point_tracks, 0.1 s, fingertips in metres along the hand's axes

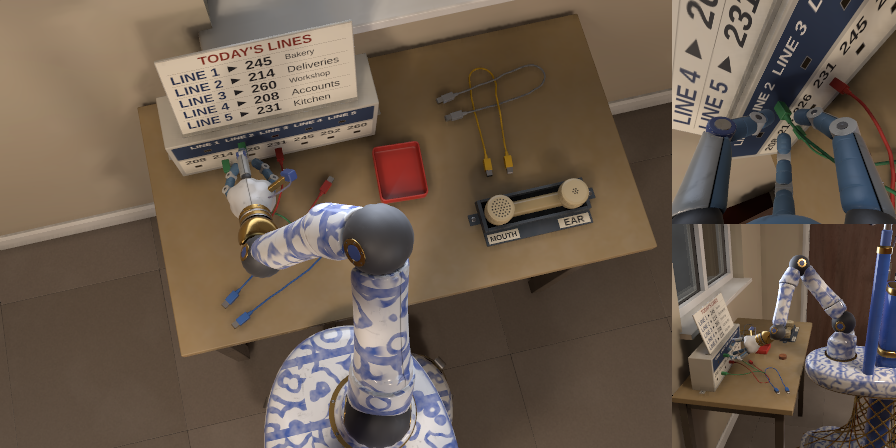R -176 -119 1450, -20 -69 69, 13 68 72, 27, tips 0 -21 146, 19 11 147, -19 11 147. Base. Camera 1510, -1 -25 -97
0: (252.0, 203.6, 1.367)
1: (241.5, 152.7, 1.433)
2: (246.8, 170.6, 1.467)
3 thumb: (0.000, -0.021, 0.146)
4 index: (0.019, 0.011, 0.147)
5 middle: (-0.019, 0.011, 0.147)
base: (0.000, 0.000, 0.000)

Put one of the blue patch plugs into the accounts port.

0: (256.0, 207.8, 1.356)
1: (241.7, 159.2, 1.426)
2: (248.1, 177.8, 1.459)
4 index: (0.018, 0.011, 0.146)
5 middle: (-0.020, 0.011, 0.146)
